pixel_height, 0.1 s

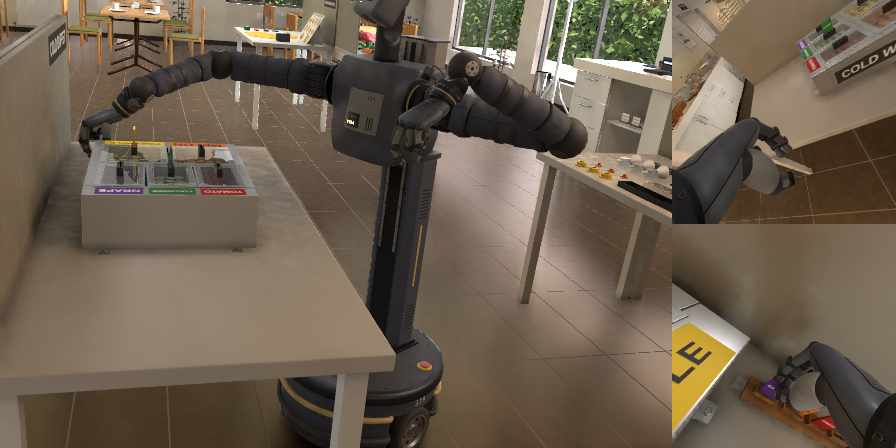R -628 525 1849, -13 99 -4, -96 -14 -25, 1, tips 15 38 124, 24 54 126, 6 53 126, -10 40 66, -21 39 59. L 189 356 1429, 0 100 0, 87 0 49, 24, tips 15 -27 124, 23 -67 126, 7 -66 126, -10 -40 66, -21 -39 59. Base. Camera 576, 3 34 94, 100 -9 0

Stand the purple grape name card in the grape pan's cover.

R092137092500500500499t502515494i499494497m500493496r500500497l501500497 L407157220500500500501t500501500i500500500m500500500l499500499 B500500500
